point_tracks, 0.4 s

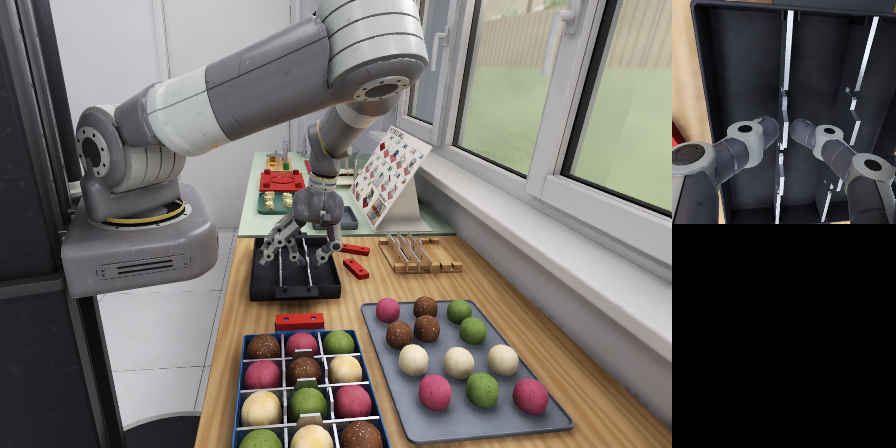R -63 80 907, -18 91 38, -97 -11 -20, 9, tips 0 -17 175, 30 102 173, 0 15 178, -30 102 173. Base. Camera 462, 5 -93 -37
0: (316.4, 209.8, 0.862)
1: (313.9, 258.5, 0.910)
2: (301.5, 257.3, 0.904)
3: (0.000, -0.017, 0.175)
4: (0.030, 0.102, 0.173)
5: (0.000, 0.015, 0.178)
6: (-0.030, 0.102, 0.173)
base: (0.000, 0.000, 0.000)

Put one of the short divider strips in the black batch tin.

0: (316.5, 206.8, 0.859)
1: (314.9, 255.8, 0.908)
2: (300.7, 254.5, 0.901)
3: (0.000, -0.019, 0.176)
4: (0.030, 0.124, 0.157)
5: (0.000, 0.017, 0.178)
6: (-0.030, 0.124, 0.158)
